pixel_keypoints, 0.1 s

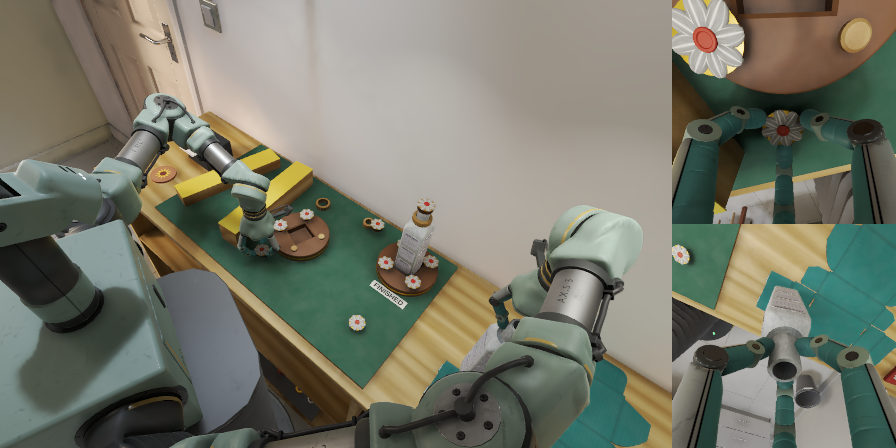R 300 178 633, -4 66 75, 74 53 -42, 23, tips 0 -19 146, 16 11 146, -17 11 146. L -211 70 1071, -4 66 75, 86 40 -30, 37, tips 0 26 146, 24 -14 146, -22 -12 146. Base. Camera 898, 4 -66 -75

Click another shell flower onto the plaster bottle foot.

R710600498669649493685664503t502518491i475485484m525485484 L422484481433533484421523481t500492497i490505496m509506496 B500500500
